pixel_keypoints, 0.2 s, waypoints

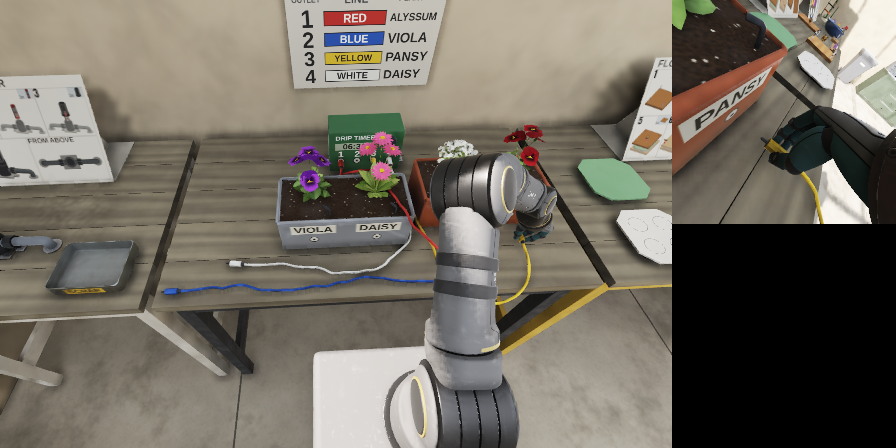R 473 31 809, -11 48 87, 99 3 11, 10, tips 12 28 104, 20 50 105, 5 50 105. Base. Head -3 53. Camera 1558, 0 -60 -80

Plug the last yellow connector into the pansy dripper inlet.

R707459540672495538679495536t502518493i499491496m500491496 B500500500
